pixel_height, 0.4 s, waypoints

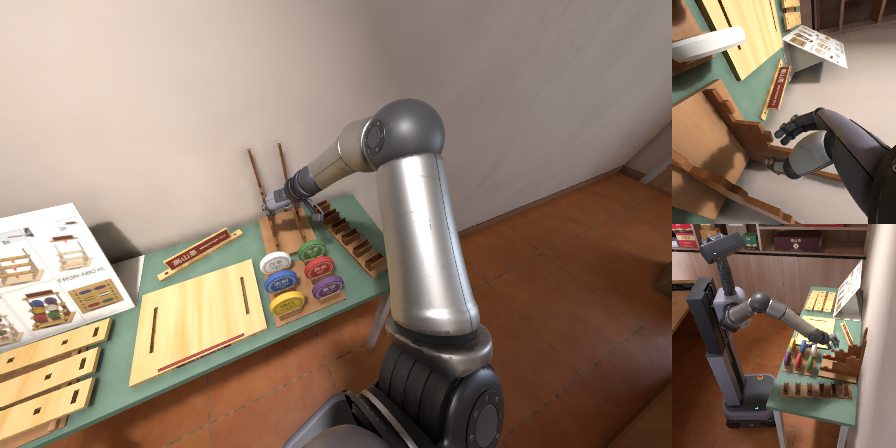R -171 465 494, -16 85 50, -97 -3 -26, 26, tips 12 20 104, 20 59 106, 5 58 105, -8 34 55. Base. Head -39 47. Camera 611, 0 73 69, 100 0 0

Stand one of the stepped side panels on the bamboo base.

R266213129507487499501t500500500i500500500m500500500r500500500 B500500500
